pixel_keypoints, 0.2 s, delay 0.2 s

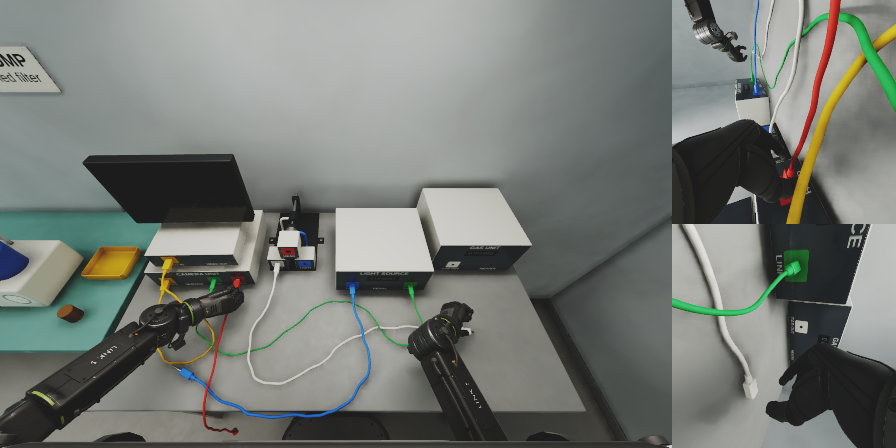R 335 263 674, 76 51 41, 15 -75 64, 14, tips 13 21 105, 13 58 106, 5 36 62, -8 34 56, -18 33 50. L -293 202 739, -1 -17 98, -100 2 -1, 15, tips 13 -20 105, 13 -59 105, 5 -37 62, -9 -34 55, -18 -33 50. Base. Head 0 50. Camera 1589, 0 -65 -76

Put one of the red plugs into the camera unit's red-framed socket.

R599623500627660496625637504t500500500i500501500m500500500r500500500l500500500 L379636498393604498402603498t500491500i500508500m500500500r500500500l501500499
